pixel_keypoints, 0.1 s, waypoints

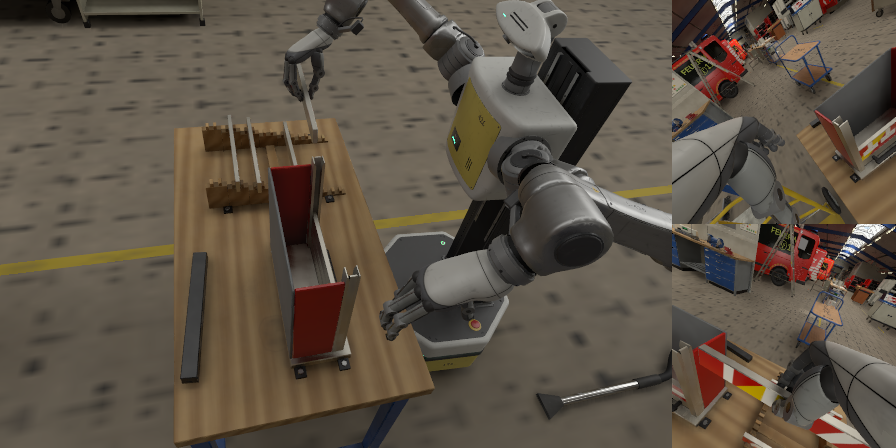R -75 -316 1076, -2 82 57, -96 14 -24, 7, tips 17 39 134, 24 62 135, 6 61 135, -11 60 131. L 136 131 652, -9 65 76, 98 -6 17, 104, tips 9 10 133, 25 -112 135, 6 -113 135, -11 -113 131. Base. Camera 970, 9 -65 -76

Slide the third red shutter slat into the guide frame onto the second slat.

R468224449474304452465306454t500518494i498491497m499494498r500496499 L614562500629625500550637500
